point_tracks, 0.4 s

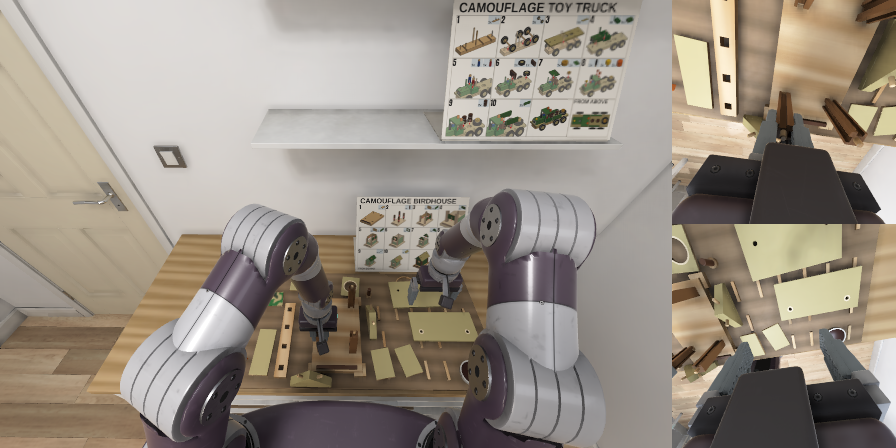R 260 208 725, 1 73 69, 100 0 -1, 93. L -45 311 734, 0 73 69, 100 1 -1, 21. Base. Camera 863, 0 -73 -69
0: (440.2, 272.1, 0.643)
1: (408.1, 297.7, 0.726)
2: (448.9, 298.0, 0.725)
10: (317.1, 312.9, 0.651)
11: (326.5, 333.9, 0.733)
12: (311.7, 333.8, 0.734)
base: (0.000, 0.000, 0.000)

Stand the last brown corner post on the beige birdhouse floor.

0: (417.9, 303.8, 0.646)
1: (394.2, 326.9, 0.728)
2: (426.0, 325.0, 0.729)
10: (316.8, 314.7, 0.657)
11: (329.6, 335.4, 0.739)
12: (308.2, 335.2, 0.740)
